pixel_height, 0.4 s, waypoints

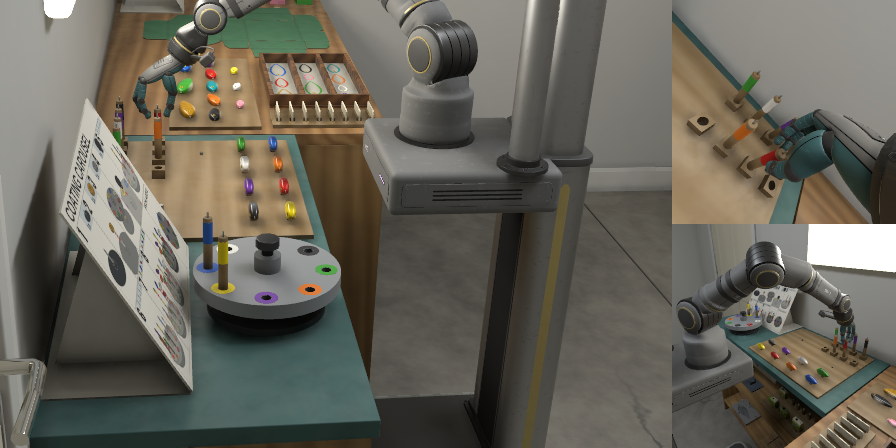R -321 681 1930, 0 100 0, -99 0 -16, 24, tips 12 21 105, 20 57 106, 5 57 105. Base. Camera 785, 2 43 90, 100 -5 0

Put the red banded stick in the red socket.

R157126072500500500499t500500500m500501500 B500500500
